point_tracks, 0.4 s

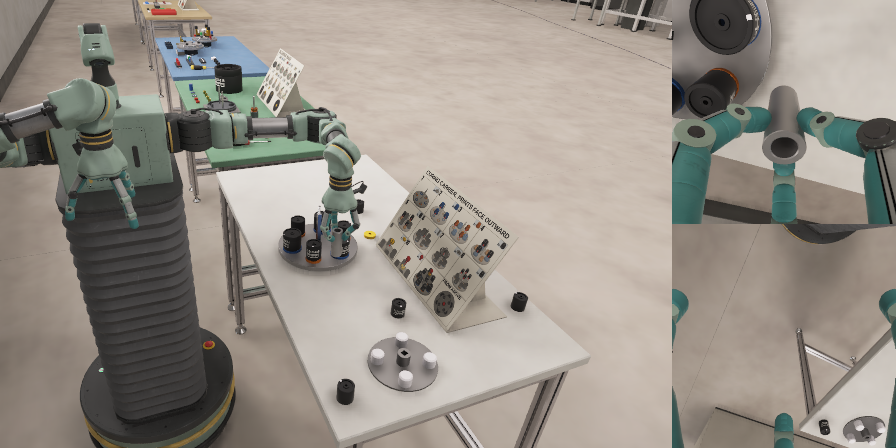R -489 -32 1062, -5 85 52, 93 -15 34, 142, tips 0 -82 147, 71 41 147, -71 41 147. L 4 29 1348, -5 86 51, 96 19 -22, 24, tips 0 20 146, 17 -10 146, -18 -10 146. Base. Camera 866, 5 -86 -52
0: (100.0, 157.4, 0.999)
1: (69.5, 213.6, 1.034)
2: (150.2, 203.1, 1.089)
3: (0.000, -0.082, 0.147)
4: (0.071, 0.041, 0.147)
5: (-0.071, 0.041, 0.147)
10: (338.7, 195.1, 1.287)
11: (344.1, 235.0, 1.343)
12: (328.9, 232.0, 1.353)
13: (0.000, 0.020, 0.146)
14: (0.017, -0.010, 0.146)
15: (-0.018, -0.010, 0.146)
base: (0.000, 0.000, 0.000)

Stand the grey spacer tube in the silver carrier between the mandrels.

0: (100.1, 157.1, 1.000)
1: (69.6, 213.2, 1.035)
2: (150.2, 202.8, 1.090)
10: (327.2, 153.6, 1.326)
11: (330.4, 193.7, 1.383)
12: (320.7, 191.9, 1.390)
13: (0.000, 0.005, 0.139)
14: (-0.001, 0.001, 0.135)
15: (0.001, 0.000, 0.135)
